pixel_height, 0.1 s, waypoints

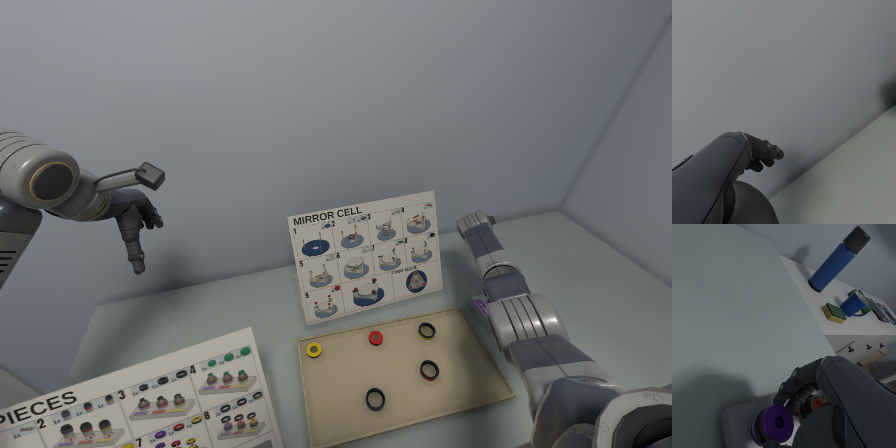R 439 654 497, 1 100 -1, 85 -1 -52, 30, tips 15 24 124, 23 70 125, 6 68 125, -10 43 56, -22 41 51. L -332 351 382, 0 100 0, 24 0 -97, 96, tips 15 12 123, 21 -106 124, 4 -106 125, -13 -107 122, -28 -104 102. Base. Camera 716, 0 63 78, 100 0 0

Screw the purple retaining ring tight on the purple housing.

R497295062501499500503t500498500i500502500m500503500r500499500l501499501 L147242364 B500500500
